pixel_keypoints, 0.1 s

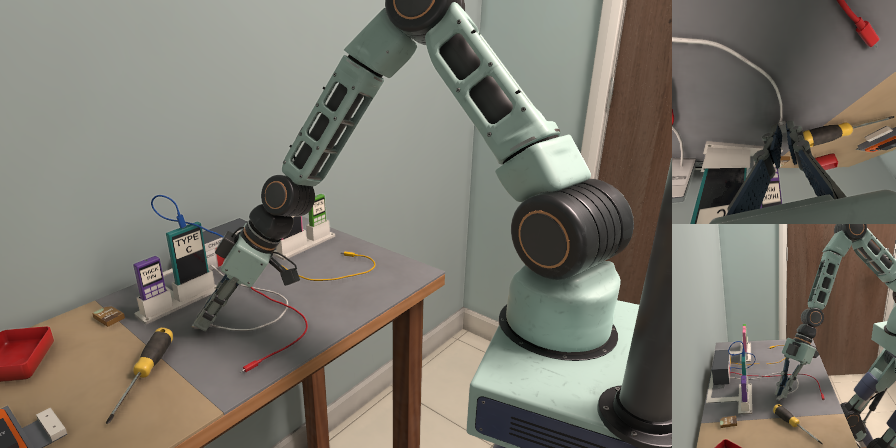R -234 166 978, -56 75 35, -2 40 -91, 11. Camera 574, -4 -91 -41

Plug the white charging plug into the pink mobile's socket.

R403544493370611490368621500
